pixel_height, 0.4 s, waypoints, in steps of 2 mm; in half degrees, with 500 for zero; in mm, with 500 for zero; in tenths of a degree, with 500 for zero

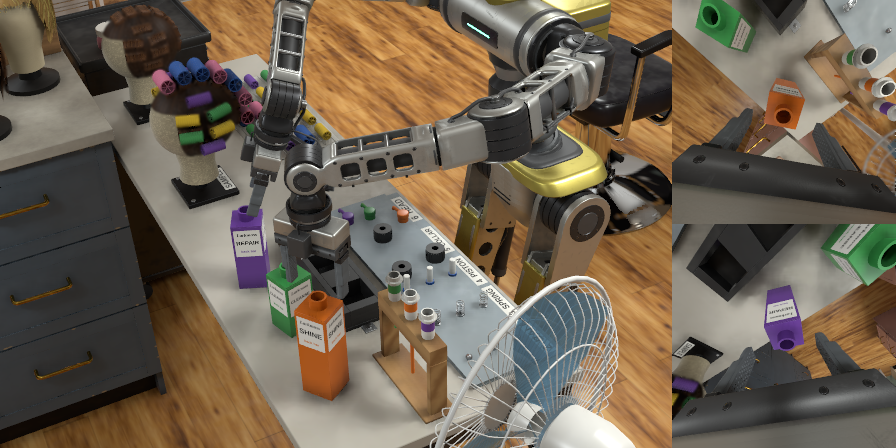R -219 1004 1562, -34 94 0, 1 1 -100, 84. L -96 972 1252, 0 100 0, 86 0 -52, 84. Base. Camera 1979, -4 57 82, 100 7 0

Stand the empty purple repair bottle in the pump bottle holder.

R253198484499500501500 L315284501500500501500 B500500500
